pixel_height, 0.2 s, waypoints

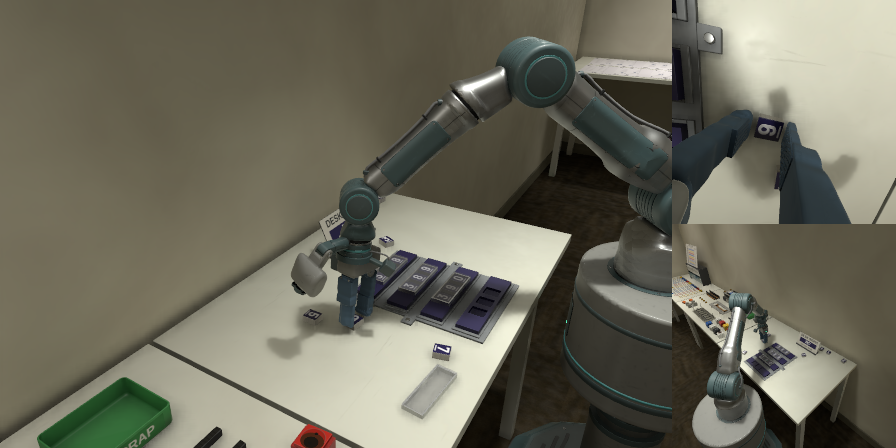R 19 652 899, -8 99 -11, -66 -14 -74, 40. Base. Camera 678, 0 44 90, 100 1 0

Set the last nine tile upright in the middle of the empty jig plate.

R347320020500500500500 B500500500
